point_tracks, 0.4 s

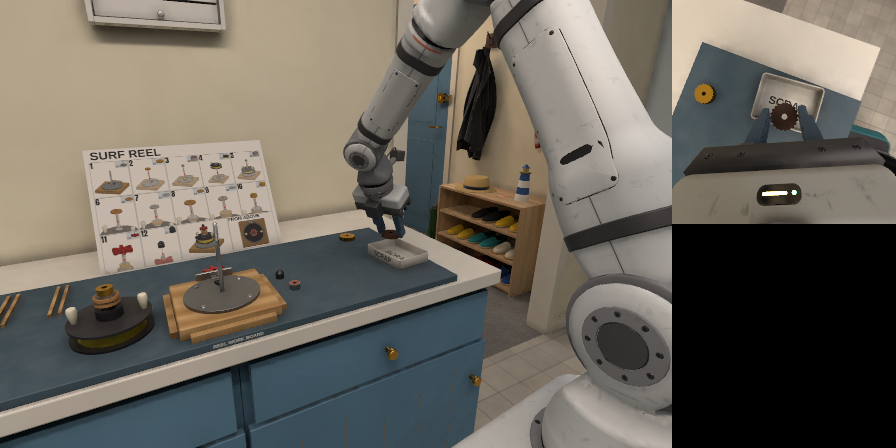R 124 12 879, 30 70 65, 80 18 -57, 40. Camera 381, -1 -95 -31
0: (377.6, 188.4, 0.802)
1: (378.5, 226.0, 0.897)
2: (401.8, 230.9, 0.862)

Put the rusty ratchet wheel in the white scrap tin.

0: (385.7, 198.2, 0.822)
1: (394.0, 235.7, 0.905)
2: (401.8, 237.6, 0.893)
